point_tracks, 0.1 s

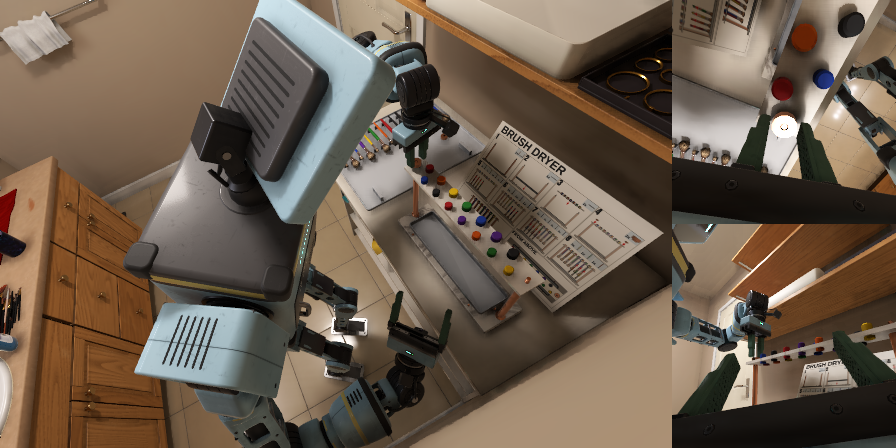R 191 181 700, 14 -96 -24, 82 25 -51, 99. L 208 -169 818, 20 53 82, -79 58 -18, 30. Base. Camera 906, -20 -53 -82
0: (411.0, 351.9, 0.729)
1: (396.6, 295.2, 0.730)
2: (449.0, 315.7, 0.669)
10: (416.0, 120.1, 0.719)
11: (408.3, 162.5, 0.814)
12: (422.8, 152.0, 0.823)
base: (0.000, 0.000, 0.000)

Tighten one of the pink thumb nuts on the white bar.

0: (411.1, 351.9, 0.729)
1: (396.7, 295.2, 0.730)
2: (449.0, 315.7, 0.669)
10: (416.1, 117.5, 0.713)
11: (411.1, 161.9, 0.803)
12: (420.0, 148.6, 0.821)
